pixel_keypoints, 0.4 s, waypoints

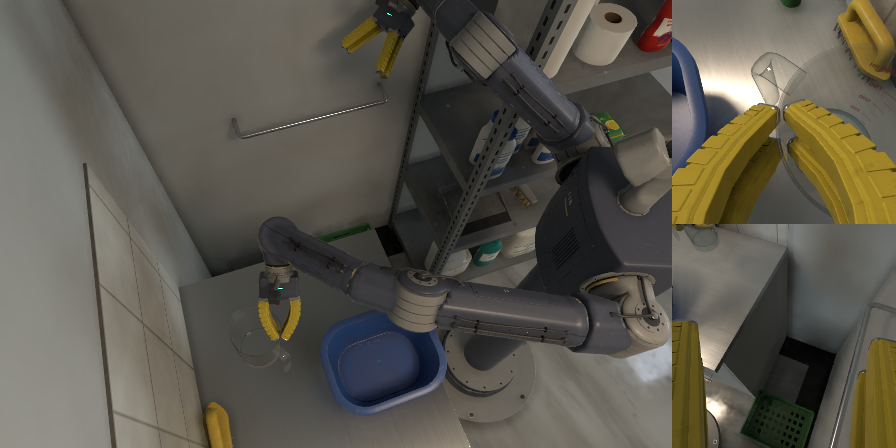R 66 -417 1220, -62 75 21, -62 -64 46, 110. L -132 265 1124, -1 98 21, -99 2 -11, 2. Camera 1297, 1 -50 -87

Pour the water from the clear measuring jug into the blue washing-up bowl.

R554199500 L441577451438653452444652451
